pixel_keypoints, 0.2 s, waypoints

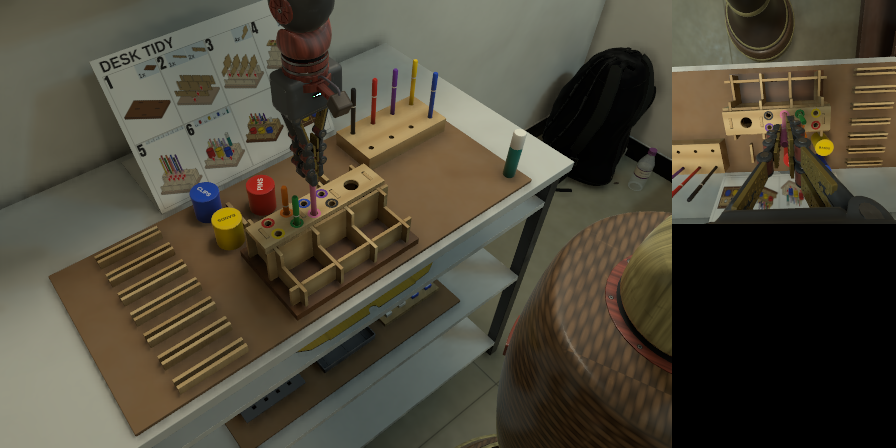R -38 -89 922, 2 68 73, -79 46 -41, 7. Base. Camera 1604, -1 -68 -74

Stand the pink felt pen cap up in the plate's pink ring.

R473337516481424514471432517 B500501500
